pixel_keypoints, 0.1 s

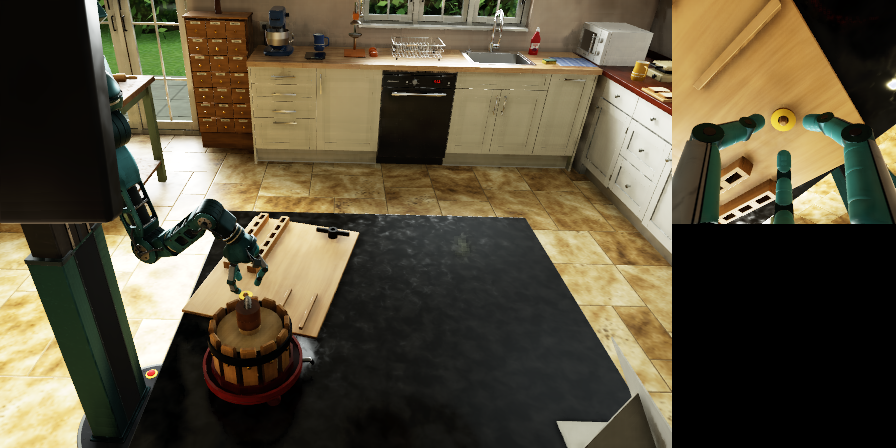R -263 167 1401, -1 85 53, -99 5 -11, 52, tips 0 -35 153, 30 17 152, -29 17 153. Base. Camera 952, 2 -85 -53

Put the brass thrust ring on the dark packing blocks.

R404536508422585508394588507t500500500i501500500m500500500 B500500500
